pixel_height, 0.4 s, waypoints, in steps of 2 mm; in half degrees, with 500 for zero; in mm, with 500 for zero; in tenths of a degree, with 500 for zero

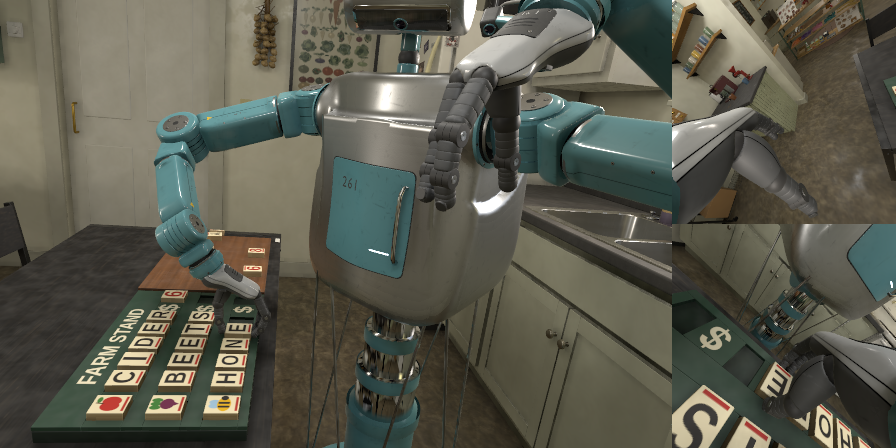R -154 440 763, 0 100 0, 99 0 10, 47, tips 15 15 125, 21 77 125, 4 77 125. L 118 51 344, 0 100 0, 73 0 68, 96, tips 15 12 123, 21 -106 124, 4 -106 125. Base. Camera 1234, 2 27 96, 100 -9 0

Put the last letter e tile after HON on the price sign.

R238323400500500500508t500495500i500504500m500505500 L475182591 B500500500
